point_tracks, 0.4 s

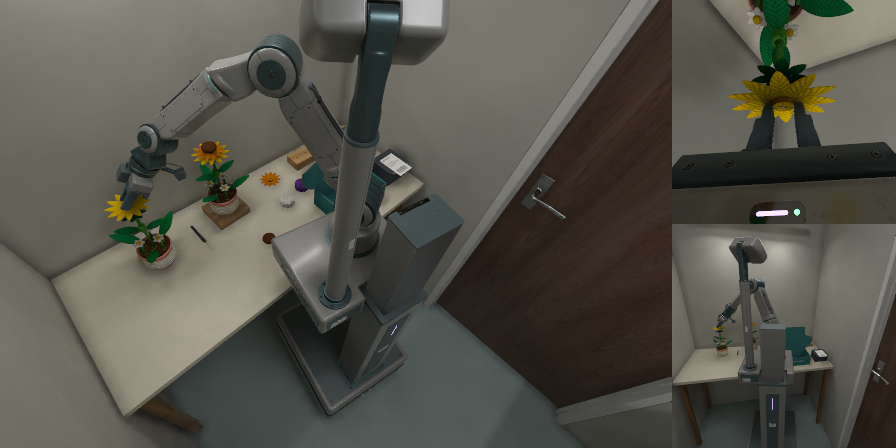R -564 -60 906, -62 64 45, 39 75 -53, 22. Base. Camera 1019, 8 -60 -79
0: (141.2, 168.9, 0.852)
1: (124.2, 195.2, 0.917)
2: (125.2, 206.5, 0.894)
base: (0.000, 0.000, 0.000)

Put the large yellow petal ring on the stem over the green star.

0: (144.0, 174.8, 0.868)
1: (127.2, 201.4, 0.931)
2: (128.0, 210.2, 0.913)
